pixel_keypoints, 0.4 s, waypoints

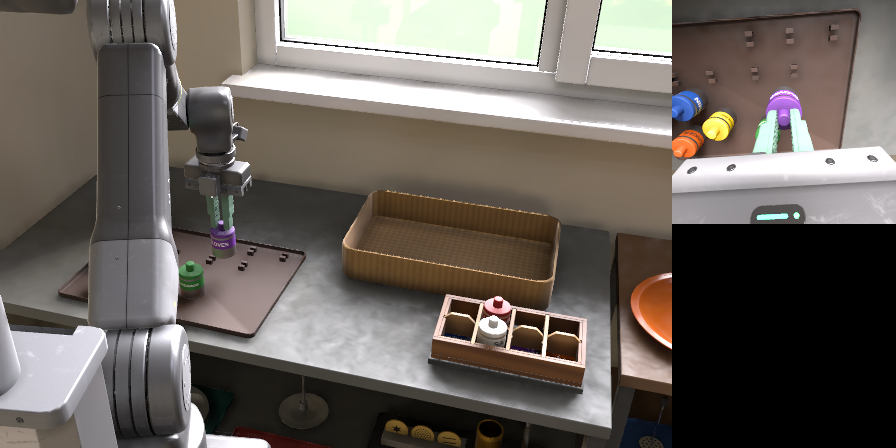R -213 -5 1427, 0 86 52, 96 15 -25, 14. Base. Camera 858, 0 -86 -51

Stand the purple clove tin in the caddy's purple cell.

R408373461406463461417466463 B500500500
